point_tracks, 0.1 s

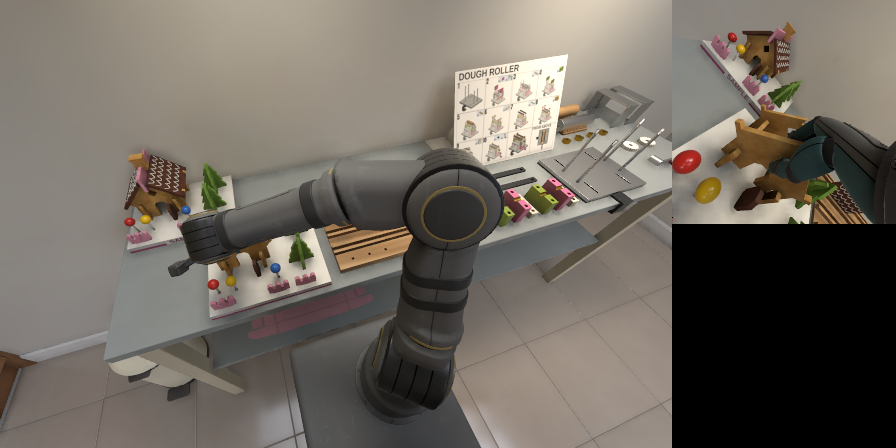R -219 48 589, 4 57 82, -34 -77 54, 3, tips 13 31 105, 18 47 106, 4 47 105. Base. Head -18 52. Camera 1468, 0 -62 -79
0: (212.8, 212.0, 0.490)
1: (236.1, 249.1, 0.583)
2: (234.6, 240.6, 0.595)
3: (0.013, 0.031, 0.105)
4: (0.018, 0.047, 0.106)
5: (0.004, 0.047, 0.105)
base: (0.000, 0.000, 0.000)
head: (-0.314, 0.907)

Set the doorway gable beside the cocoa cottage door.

0: (213.9, 214.2, 0.494)
1: (236.9, 250.1, 0.587)
2: (235.6, 242.8, 0.598)
3: (0.015, 0.045, 0.100)
4: (0.017, 0.038, 0.102)
5: (0.004, 0.042, 0.103)
